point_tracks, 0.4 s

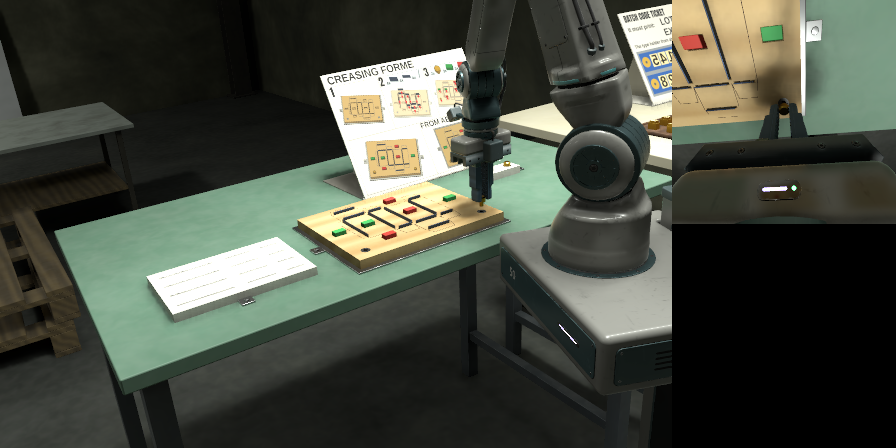R 284 -59 1274, 10 92 38, 87 -27 42, 14. Base. Camera 517, -10 -92 -38
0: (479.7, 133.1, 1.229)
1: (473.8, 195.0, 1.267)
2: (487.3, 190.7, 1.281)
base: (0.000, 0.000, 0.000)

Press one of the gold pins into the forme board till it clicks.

0: (479.4, 139.7, 1.232)
1: (476.7, 200.2, 1.274)
2: (484.6, 197.6, 1.282)
